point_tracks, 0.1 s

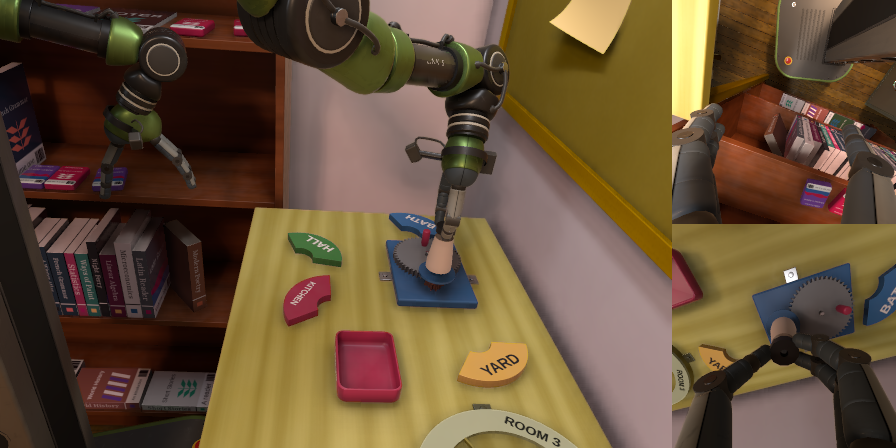R 178 2 799, -8 84 53, 18 -51 84, 20, tips 0 -20 144, 12 17 145, -12 17 145. L -339 -71 901, 2 84 54, -96 17 -23, 126, tips 0 75 145, 12 -74 147, -12 -74 147. Camera 1339, 7 -85 -51
0: (461.9, 156.0, 0.735)
1: (446.1, 231.0, 0.782)
2: (445.9, 218.1, 0.816)
3: (0.000, -0.020, 0.144)
4: (0.012, 0.017, 0.145)
5: (-0.012, 0.017, 0.145)
10: (131.4, 120.6, 0.836)
11: (104.6, 190.2, 0.884)
12: (189.0, 177.7, 0.917)
13: (0.000, 0.075, 0.145)
14: (0.012, -0.074, 0.147)
15: (-0.012, -0.074, 0.147)

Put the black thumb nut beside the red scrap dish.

0: (461.3, 153.9, 0.737)
1: (451.2, 227.1, 0.789)
2: (441.4, 219.5, 0.807)
3: (0.000, 0.002, 0.135)
4: (0.012, 0.002, 0.140)
5: (-0.012, 0.001, 0.140)
10: (131.4, 120.6, 0.836)
11: (104.7, 190.2, 0.884)
12: (189.0, 177.7, 0.917)
